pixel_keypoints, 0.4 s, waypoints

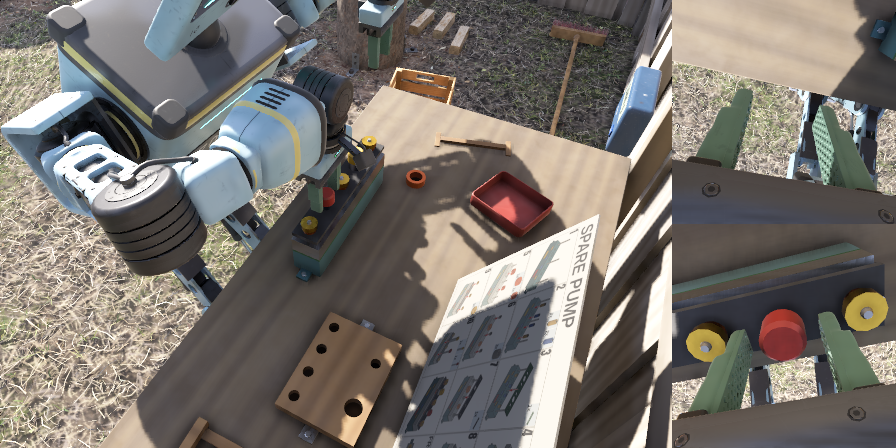R -19 -53 881, 0 64 77, -47 68 -56, 50. L 90 -350 1035, 2 63 77, -46 69 -56, 46. Base. Camera 784, -1 -64 -77

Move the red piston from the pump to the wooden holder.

R487377502493447489485463515 L545164502535260501549237502 B500500500
